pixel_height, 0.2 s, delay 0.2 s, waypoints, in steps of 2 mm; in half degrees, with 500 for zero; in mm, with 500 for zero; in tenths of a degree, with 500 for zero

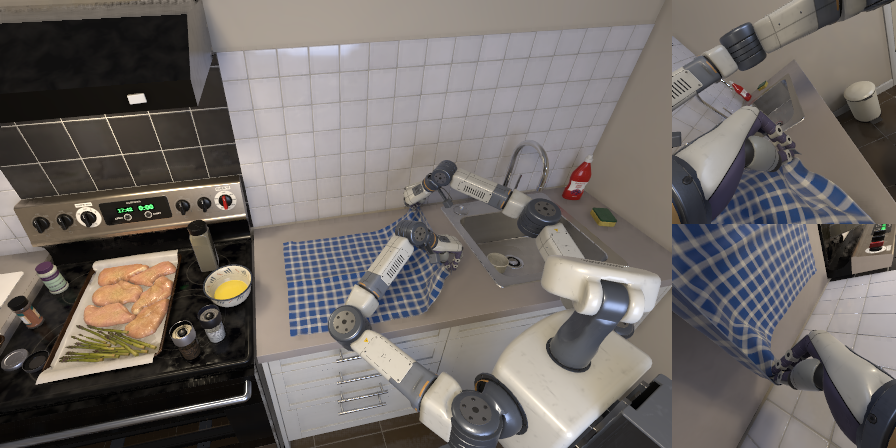R 295 816 1133, 17 83 54, -96 26 -9, 0, tips 14 39 126, 25 48 125, 6 52 127, -10 43 56, -22 42 51. L 356 814 801, 26 96 5, -93 26 -26, 0, tips 14 -38 125, 23 -50 126, 7 -51 126, -10 -43 56, -22 -42 51. Base. Camera 1878, -1 62 78, 100 2 0

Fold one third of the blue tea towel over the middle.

R414205531500500500500t502518495i496494498m500491496r500500500l500500500 L451265531499499500501t502486495i498506498m499506497r500500500l501500500 B502504500
